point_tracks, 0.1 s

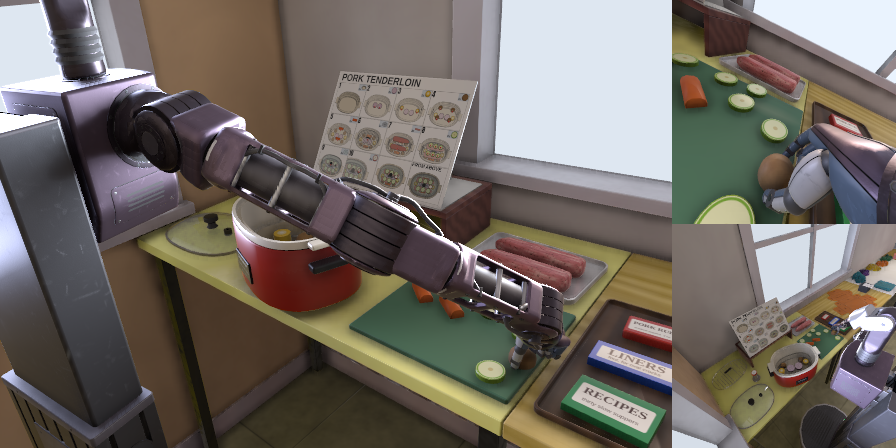R 316 222 885, -13 80 59, 75 -31 58, 25, tips 13 14 104, 13 66 105, 5 37 56, -8 33 51, -17 33 46. Base. Camera 628, -8 -90 -43
0: (549.9, 305.2, 0.814)
1: (516.1, 361.7, 0.872)
2: (530.7, 349.5, 0.898)
3: (0.013, 0.014, 0.104)
4: (0.013, 0.066, 0.105)
5: (0.005, 0.037, 0.056)
6: (-0.008, 0.033, 0.051)
7: (-0.017, 0.033, 0.046)
base: (0.000, 0.000, 0.000)

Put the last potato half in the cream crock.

0: (549.3, 303.5, 0.814)
1: (518.0, 358.4, 0.876)
2: (527.6, 350.3, 0.893)
3: (0.014, 0.024, 0.103)
4: (0.014, 0.055, 0.103)
5: (0.005, 0.037, 0.054)
6: (-0.008, 0.033, 0.049)
7: (-0.017, 0.033, 0.044)
